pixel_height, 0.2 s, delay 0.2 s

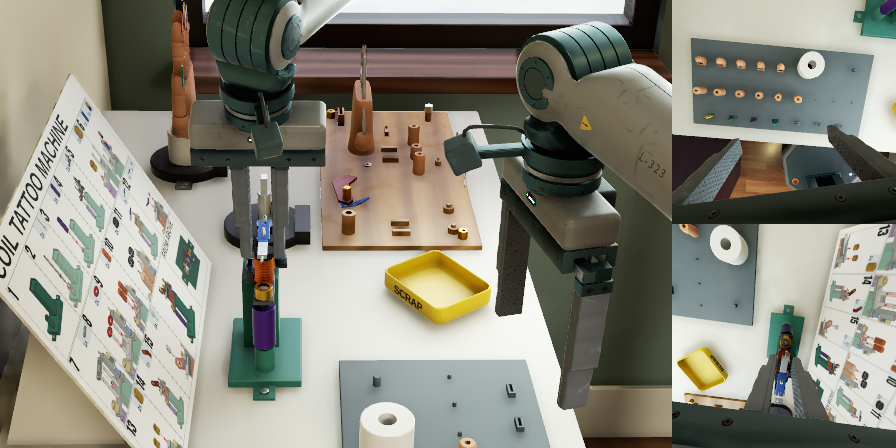R -69 607 1001, 0 98 18, -100 0 -2, 22. L 188 590 803, 0 100 0, -26 0 97, 128. Base. Camera 767, 1 50 86, 100 -1 0

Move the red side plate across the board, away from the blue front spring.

R263208179 B500500500
